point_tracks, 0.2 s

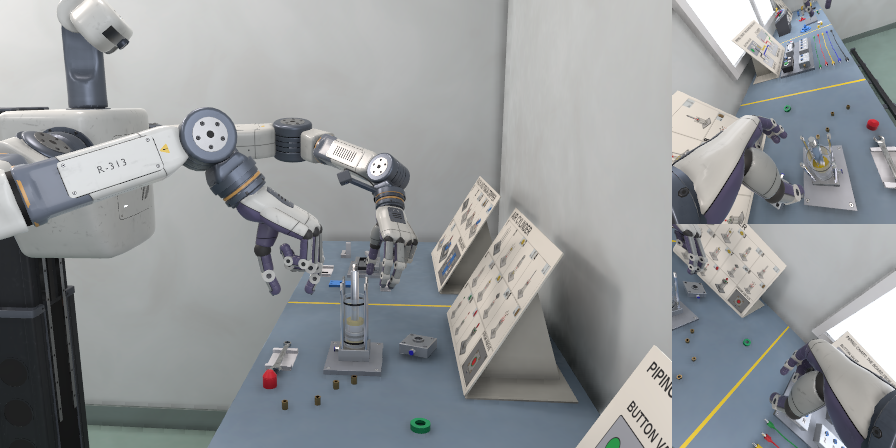R -58 81 818, 1 98 20, 100 -3 8, 18, tips 16 24 124, 16 70 126, 6 44 74, -10 40 66, -22 40 59. L 84 100 1203, -23 97 12, -31 -19 93, 75, tips 15 -2 124, 23 -92 125, 6 -92 125, -10 -40 66, -21 -39 60. Base. Camera 517, -1 -98 -20
0: (289.1, 194.9, 0.794)
1: (277.4, 283.9, 0.817)
2: (305.6, 282.9, 0.820)
3: (0.016, 0.024, 0.124)
4: (0.016, 0.070, 0.126)
5: (0.006, 0.044, 0.074)
6: (-0.010, 0.040, 0.066)
7: (-0.022, 0.040, 0.059)
10: (392.3, 214.9, 1.188)
11: (369.1, 267.6, 1.247)
12: (387.2, 280.5, 1.159)
13: (0.015, -0.002, 0.124)
14: (0.023, -0.092, 0.125)
15: (0.006, -0.092, 0.125)
16: (-0.010, -0.040, 0.066)
17: (-0.021, -0.039, 0.060)
base: (0.000, 0.000, 0.000)

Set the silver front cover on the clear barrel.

0: (289.4, 195.0, 0.794)
1: (277.5, 284.0, 0.817)
2: (306.0, 283.0, 0.820)
3: (0.015, 0.024, 0.124)
5: (0.006, 0.044, 0.073)
10: (401.5, 224.9, 1.205)
11: (375.2, 277.7, 1.255)
12: (401.5, 289.9, 1.173)
14: (0.023, -0.091, 0.126)
15: (0.006, -0.091, 0.125)
17: (-0.021, -0.038, 0.060)
